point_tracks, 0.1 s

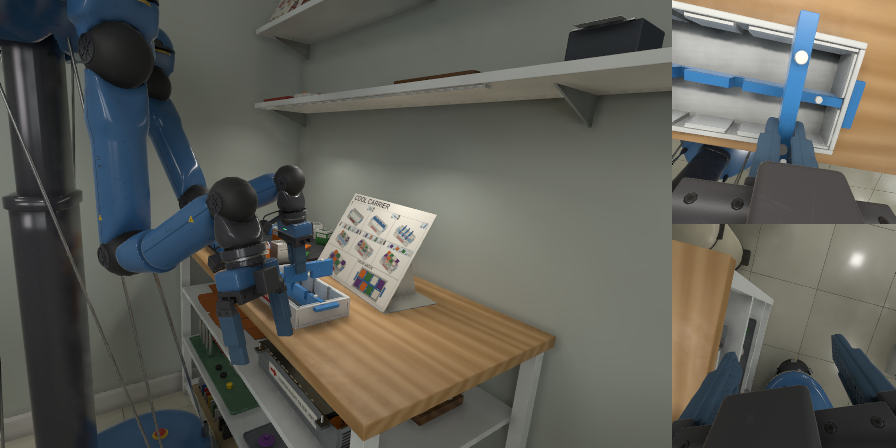R -114 183 587, 20 98 4, -51 14 -85, 94. L -96 110 958, 6 96 28, 58 19 -79, 13. Base. Camera 1232, 6 -98 -20
0: (246.1, 265.5, 0.582)
1: (285.0, 326.6, 0.635)
2: (235.6, 356.4, 0.538)
10: (292.7, 221.1, 0.924)
11: (300.6, 268.0, 0.945)
12: (294.1, 264.3, 0.971)
base: (0.000, 0.000, 0.000)

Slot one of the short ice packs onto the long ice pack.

0: (245.9, 265.2, 0.582)
1: (284.9, 326.2, 0.636)
2: (235.4, 356.0, 0.539)
10: (293.7, 228.4, 0.921)
11: (299.6, 274.6, 0.947)
12: (295.6, 272.1, 0.963)
